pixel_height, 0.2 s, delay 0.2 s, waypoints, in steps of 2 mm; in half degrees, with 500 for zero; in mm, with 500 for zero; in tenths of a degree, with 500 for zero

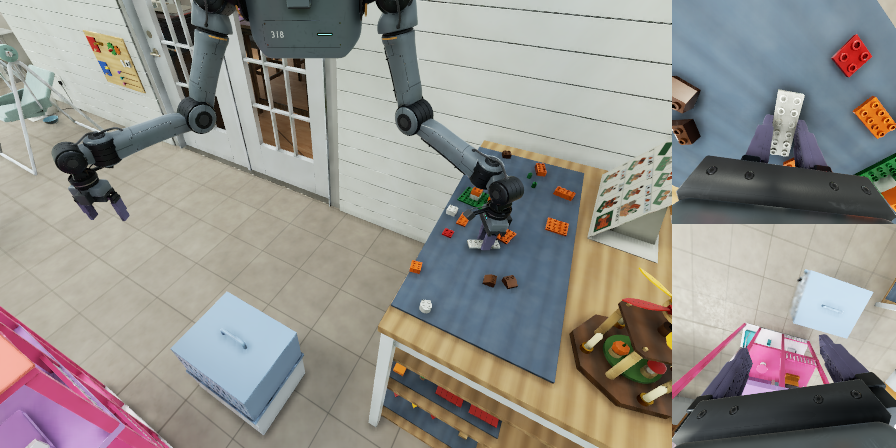R -725 691 769, 0 100 0, 100 0 -8, 94. L 456 801 731, 0 100 0, 4 0 100, 31. Base. Camera 1698, -2 70 72, 100 2 0

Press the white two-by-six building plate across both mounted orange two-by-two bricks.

R108214503 L486221463500523500469 B500500500
